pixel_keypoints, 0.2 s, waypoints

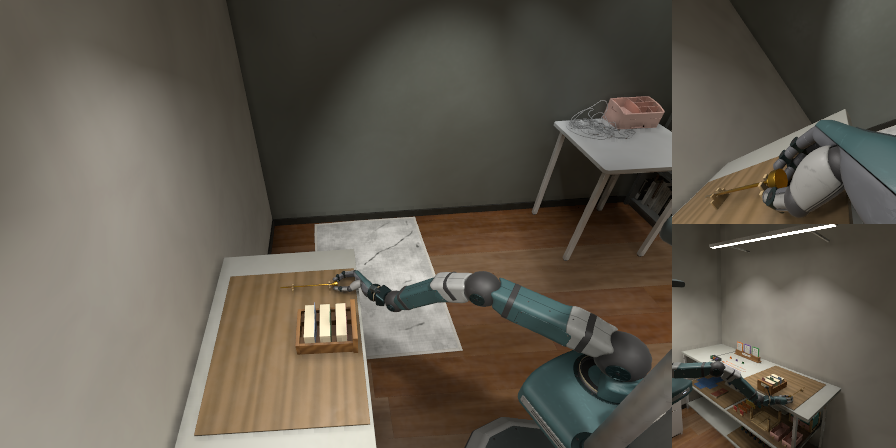R 3 226 1439, -97 20 14, -4 -69 72, 21, tips 15 26 124, 21 63 125, 4 60 126. Base. Camera 1129, -5 -76 -64

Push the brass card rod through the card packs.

R531578500500590504500583495t501517496i500493497m500497498 B500500500
